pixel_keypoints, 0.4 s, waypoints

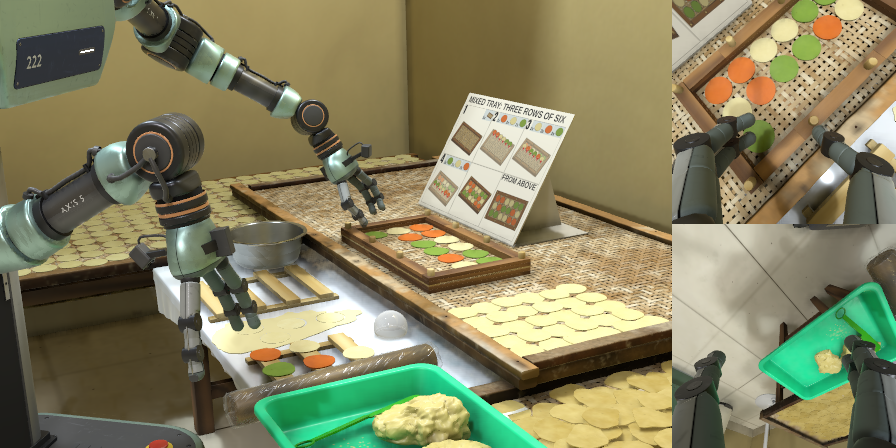R -133 136 1110, 24 95 21, 28 -27 92, 126, tips 0 -75 146, 12 74 147, -12 74 147. L 69 -24 2001, 53 84 13, -38 37 -85, 62, tips 0 40 146, 12 -39 146, -12 -39 146. Base. Camera 653, -5 -96 -27

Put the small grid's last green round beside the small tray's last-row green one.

R358528500i500500500m500500500 L483432440496523431527500428t500500500i500500500m500500500
